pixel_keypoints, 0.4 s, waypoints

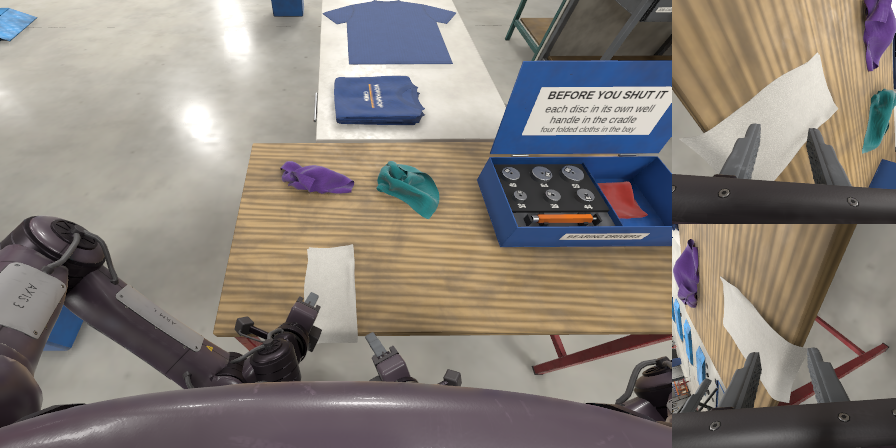R 84 263 649, -27 -24 93, 34 88 33, 44. L -61 184 675, 15 -18 97, 41 -88 -22, 44. Base. Head 0 56. Camera 749, 0 -56 -83

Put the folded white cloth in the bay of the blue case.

R548777547526679505526705527 L445757502468662457468689489 B500500500
